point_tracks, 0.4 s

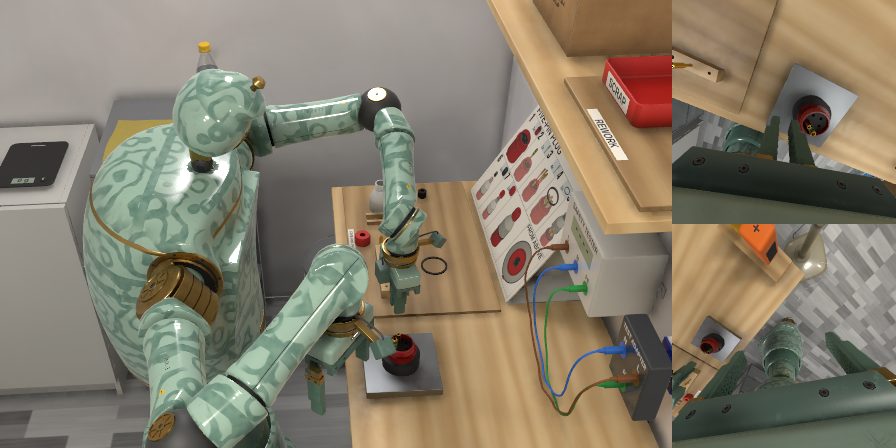R 8 230 1157, 2 78 63, -55 53 -64, 110. L 122 158 1540, 1 78 63, 26 61 -75, 14. Base. Camera 1216, -2 -78 -63
0: (338.8, 321.0, 1.081)
1: (363.0, 349.5, 1.199)
2: (315.5, 407.1, 1.115)
10: (399.1, 257.5, 1.465)
11: (399.2, 308.6, 1.528)
12: (393.7, 296.9, 1.553)
base: (0.000, 0.000, 0.000)

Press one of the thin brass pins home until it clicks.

0: (338.8, 321.1, 1.081)
1: (363.0, 349.5, 1.199)
2: (315.4, 407.1, 1.115)
10: (400.6, 276.8, 1.450)
11: (401.9, 327.5, 1.513)
12: (394.2, 316.0, 1.537)
